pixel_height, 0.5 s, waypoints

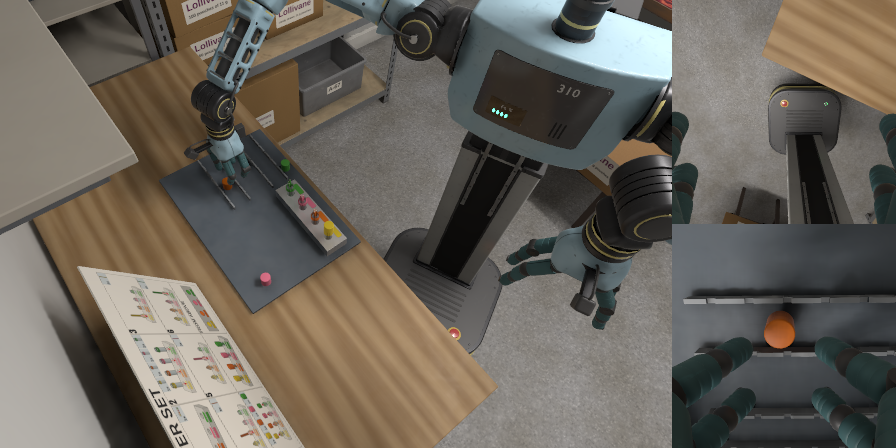R -219 905 714, 1 100 0, -61 0 79, 37, tips 19 -27 131, 19 27 131, -19 26 131, -19 -27 131. L 333 594 270, 0 100 0, -88 0 48, 112, tips 19 66 131, 19 -66 131, -19 -66 131, -19 66 131. Base. Camera 965, 3 85 53, 100 -4 0

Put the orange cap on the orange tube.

R232176031499500501499t500500500i500500500m500500500r500499500 L555288371 B500500500
